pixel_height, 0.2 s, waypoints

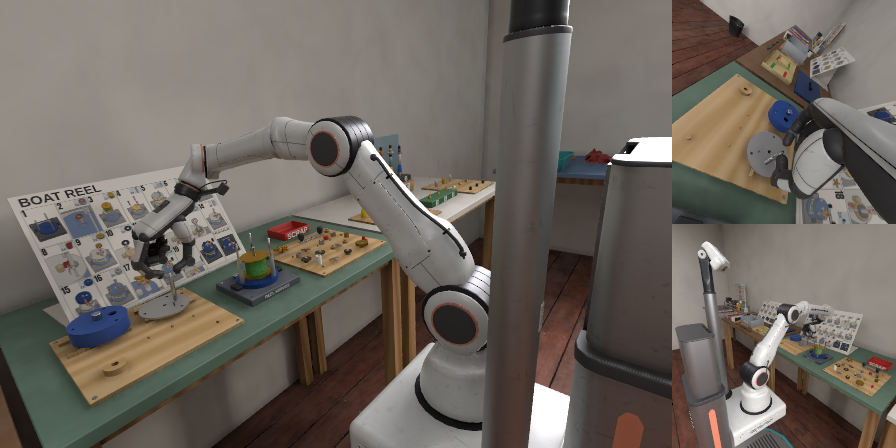R -428 349 791, -4 100 -4, -72 -6 -69, 8, tips 25 46 155, 25 88 157, 9 62 105, -14 57 94, -30 56 85. Base. Camera 426, -2 30 95, 100 8 0

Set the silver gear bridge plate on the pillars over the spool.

R170285050500500500499t500500500i500500500m500500500r500500500l500500500 B500500500
